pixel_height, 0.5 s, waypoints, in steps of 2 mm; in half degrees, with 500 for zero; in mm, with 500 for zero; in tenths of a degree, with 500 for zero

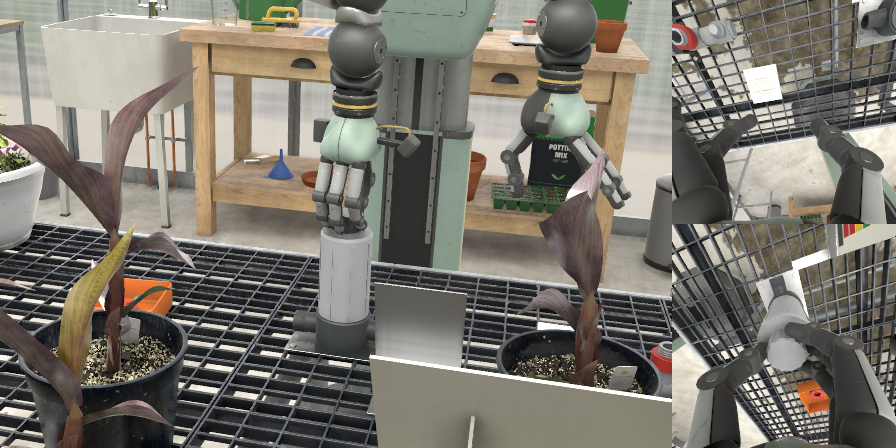R 33 389 1093, 0 100 1, -43 1 -90, 35, tips 0 -24 144, 23 10 142, 0 28 147, -23 19 145. L 310 353 1120, 0 100 0, -87 0 49, 59, tips 0 39 145, 23 -102 129, 0 -37 147, -23 -102 129. Base. Camera 1337, 1 34 94, 100 -4 0

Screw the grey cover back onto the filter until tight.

R349209479500499500504t500498500i500502501m500501500r500502500 L544191492500500500501t500500500i500500500m500499500r500500500 B500500500
